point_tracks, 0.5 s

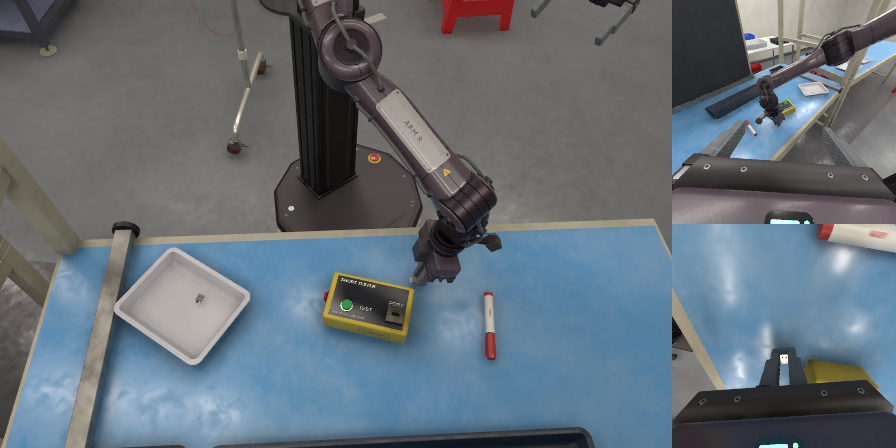R 171 105 1020, -22 58 79, 8 81 -58, 11. L 389 -337 847, -65 76 0, -67 -57 47, 110. Camera 923, 1 -56 -83
0: (442.9, 242.6, 0.926)
1: (418.6, 268.8, 1.029)
2: (421.3, 282.2, 1.011)
10: (614.2, -33.7, 0.847)
11: (534.4, 6.9, 0.877)
12: (603.9, 36.5, 0.816)

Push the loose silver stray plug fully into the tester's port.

0: (443.1, 227.6, 0.920)
1: (420.0, 266.6, 1.007)
2: (419.7, 274.0, 0.992)
10: (613.8, -34.0, 0.847)
11: (533.9, 6.7, 0.877)
12: (603.5, 36.1, 0.815)
